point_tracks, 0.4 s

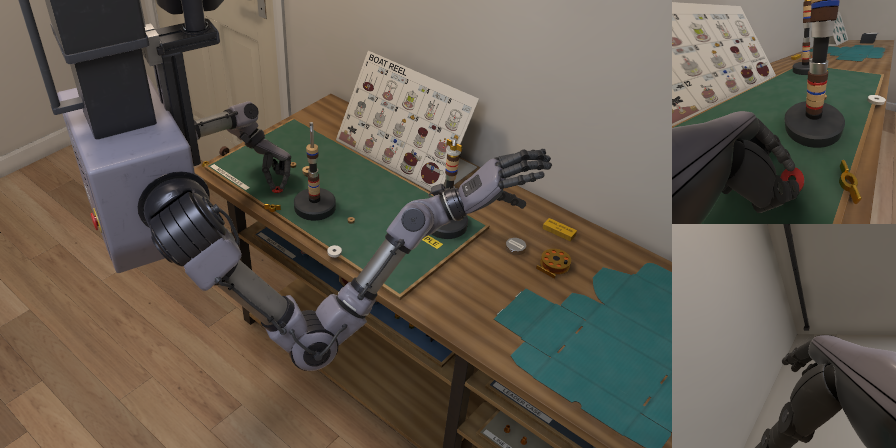R 374 -84 1419, 98 8 17, 17 -74 -65, 96, tips 15 -12 123, 26 105 124, 5 106 125, -16 106 122, -40 102 103. L -165 -115 2160, 5 98 20, -98 9 -16, 6, tips 15 -27 124, 21 -53 125, 5 -45 64, -12 -43 57, -28 -40 52. Base. Camera 1369, -1 -75 -66
0: (470.2, 174.1, 1.398)
1: (519.5, 202.3, 1.456)
2: (540.2, 155.3, 1.381)
3: (0.015, -0.012, 0.123)
4: (0.026, 0.105, 0.124)
5: (0.005, 0.106, 0.125)
6: (-0.016, 0.106, 0.122)
7: (-0.040, 0.102, 0.103)
10: (275.8, 142.7, 2.137)
11: (274.1, 184.1, 2.158)
12: (283.1, 183.3, 2.163)
13: (0.015, -0.027, 0.124)
14: (0.021, -0.053, 0.125)
15: (0.005, -0.045, 0.064)
16: (-0.012, -0.043, 0.057)
17: (-0.028, -0.040, 0.052)
base: (0.000, 0.000, 0.000)

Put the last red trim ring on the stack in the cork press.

0: (470.2, 174.1, 1.398)
1: (519.5, 202.4, 1.457)
2: (540.2, 155.4, 1.381)
10: (275.4, 135.7, 2.122)
11: (274.8, 177.4, 2.144)
12: (281.7, 176.9, 2.147)
13: (0.016, -0.033, 0.123)
14: (0.021, -0.048, 0.123)
15: (0.005, -0.045, 0.065)
16: (-0.012, -0.042, 0.056)
